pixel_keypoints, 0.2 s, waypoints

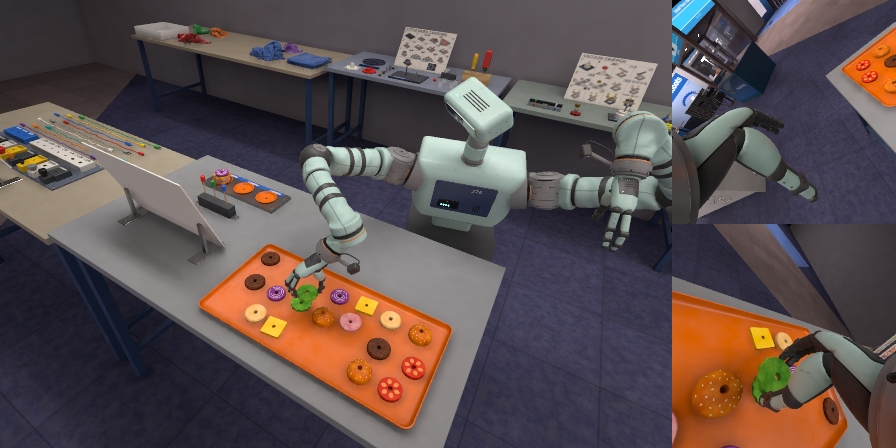R -73 171 935, -5 80 60, -98 8 -20, 51, tips 13 7 104, 18 69 105, 3 70 105. L 551 13 765, -4 79 61, 28 -57 77, 81, tips 13 10 103, 18 -89 104, 3 -90 105. Base. Camera 782, 4 -79 -61

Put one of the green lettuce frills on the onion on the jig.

R462524542473575536452576544t500504500i499497500m500499500 L794433500757488500770530500 B500500500
